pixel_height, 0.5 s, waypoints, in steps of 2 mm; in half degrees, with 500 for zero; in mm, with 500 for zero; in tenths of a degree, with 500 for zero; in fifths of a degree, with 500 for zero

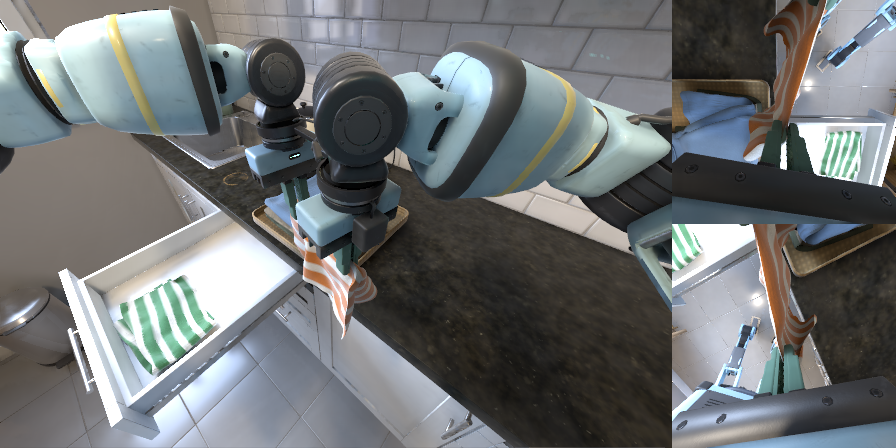R 15 272 222, 0 100 5, 81 -3 59, 3. L -65 271 341, 8 99 -6, -81 3 -58, 8. Base. Head 0 42. Camera 1411, 0 67 75, 100 0 0

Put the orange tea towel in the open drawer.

R345261569500500500497 L298208570500500500497 B575575556
